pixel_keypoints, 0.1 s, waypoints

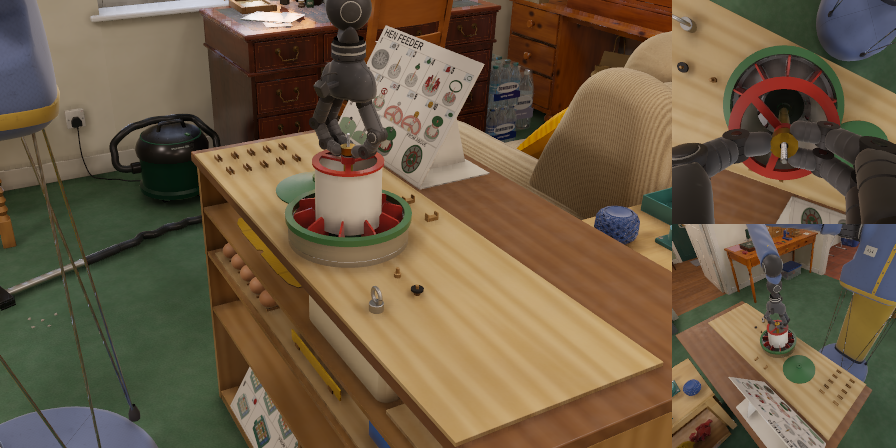R 23 -130 1400, 1 89 46, -73 -31 60, 15, tips 0 -22 158, 15 15 160, -15 14 160. Base. Camera 706, -1 -89 -46

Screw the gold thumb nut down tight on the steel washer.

R512299499512396500510390498t500511494i500490495m500491496 B500501500
